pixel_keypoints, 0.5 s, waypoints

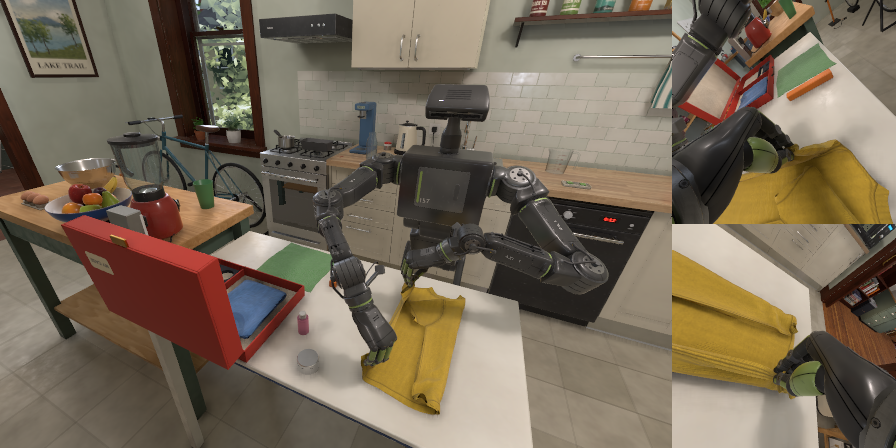R 99 321 738, -8 88 47, 70 38 -60, 0, tips 16 41 125, 22 53 126, 4 47 125, -12 47 122, -28 49 109. L 232 169 926, -16 84 51, 95 27 -15, 0, tips 15 -41 125, 22 -54 126, 4 -48 126, -13 -47 122, -28 -49 110. Base. Camera 1469, 1 -89 -45

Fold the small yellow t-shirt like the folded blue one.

R551643494539691498545699498t505545472i497472486m502488492l500500500 L594538491583585494576583493t507455472i497527486m502514491r500499500l500500500 B500500500
